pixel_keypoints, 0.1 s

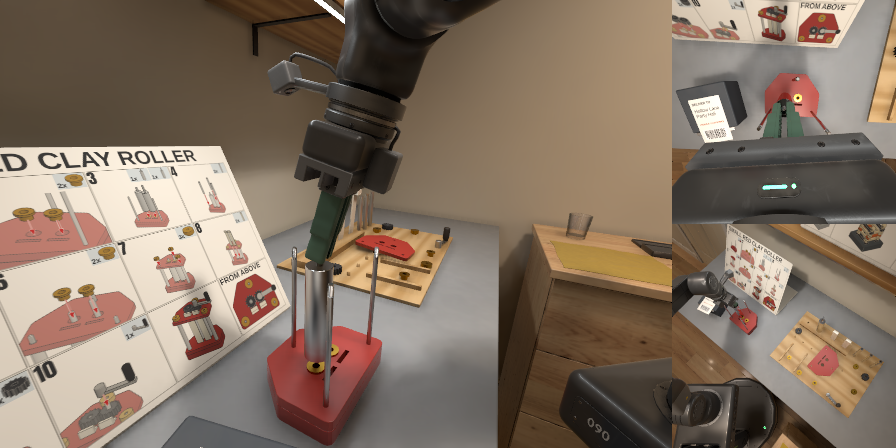R -15 24 315, -29 89 35, 35 -24 91, 7. Base. Camera 291, 4 -96 -28

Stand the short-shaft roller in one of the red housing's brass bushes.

R520370504480545514488536495 B500500500
